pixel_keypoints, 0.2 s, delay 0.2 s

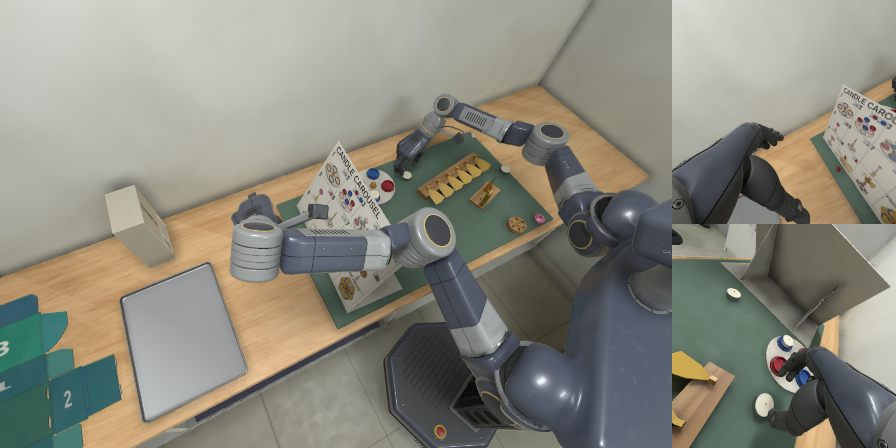R 254 -200 1181, -4 51 86, -83 46 -32, 48, tips 15 15 124, 24 79 125, 6 79 125, -10 40 65, -21 39 59. L -124 7 681, 10 34 93, 45 82 -35, 96, tips 15 12 123, 21 -106 124, 4 -106 125, -13 -107 122, -28 -104 102. Base. Camera 981, 4 -51 -86

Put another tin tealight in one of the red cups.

R580379511580409512564421510t500500500i500499500m500500500r500500501l500500500 L420469500 B500500500
